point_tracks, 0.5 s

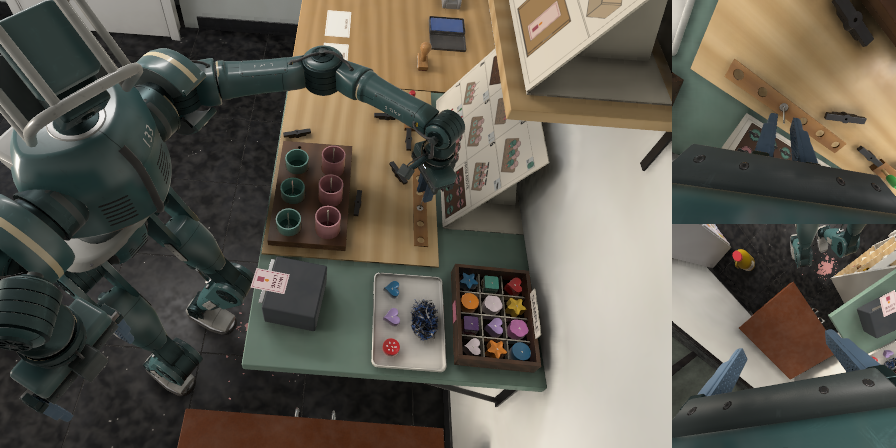R -328 202 704, -4 54 84, 48 -73 49, 110. L 205 -73 1192, -4 54 84, -36 -79 49, 19. Base. Camera 1031, 4 -54 -84
0: (57.6, 341.3, 0.603)
1: (58.5, 415.5, 0.672)
2: (126.1, 332.0, 0.736)
10: (434.7, 157.7, 1.091)
11: (420.3, 184.9, 1.201)
12: (427.9, 197.9, 1.182)
base: (0.000, 0.000, 0.000)

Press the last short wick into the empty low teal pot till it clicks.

10: (433.3, 162.4, 1.104)
11: (419.2, 188.8, 1.214)
12: (426.6, 201.7, 1.195)
